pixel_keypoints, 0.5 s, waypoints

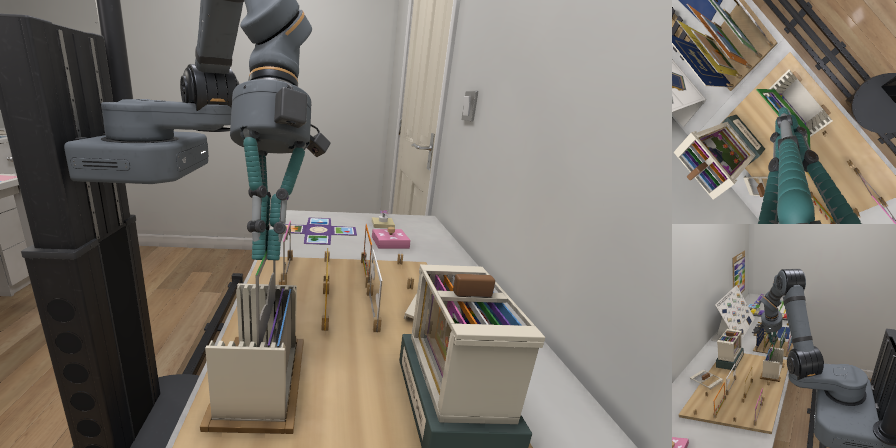R -88 33 448, -3 99 -10, -100 -4 -2, 6. Base. Camera 398, 4 -94 -33

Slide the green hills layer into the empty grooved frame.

R433477549437613550421612550 B500500500
